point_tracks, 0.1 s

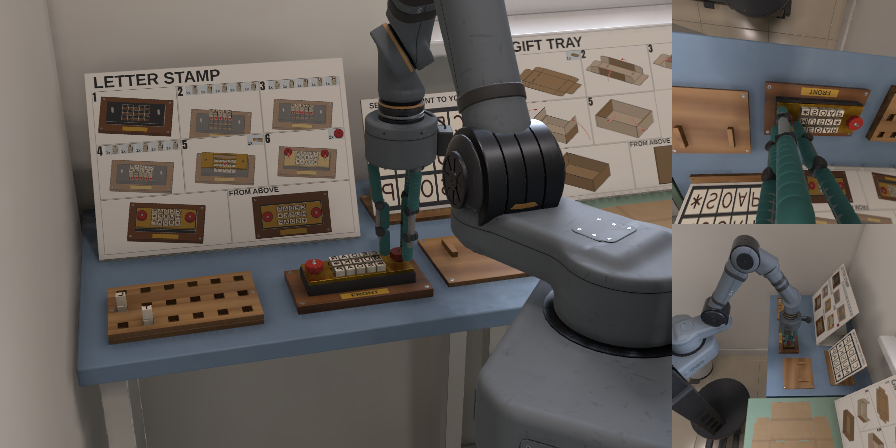R 93 32 1331, 2 90 43, -49 38 -79, 26. Base. Camera 658, -2 -90 -43
0: (399.4, 168.8, 1.280)
1: (405.0, 238.6, 1.350)
2: (391.4, 251.1, 1.313)
base: (0.000, 0.000, 0.000)

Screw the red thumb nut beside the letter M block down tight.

0: (399.3, 167.9, 1.281)
1: (408.5, 239.8, 1.343)
2: (387.8, 247.9, 1.321)
